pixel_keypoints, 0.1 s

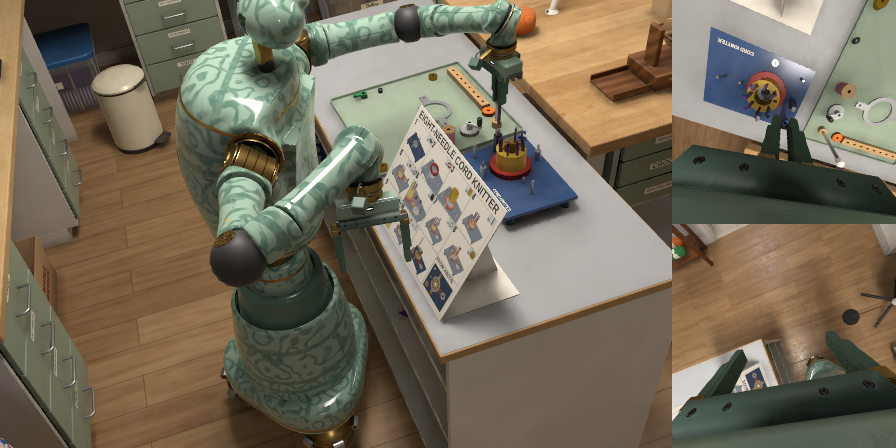R 72 66 1332, 16 94 31, -98 17 -3, 110. L 398 -307 1754, 12 73 67, -42 -57 70, 11. Base. Camera 1241, -12 -73 -68

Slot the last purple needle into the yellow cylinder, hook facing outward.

R529460500 L670256502667318500671324503 B500500500
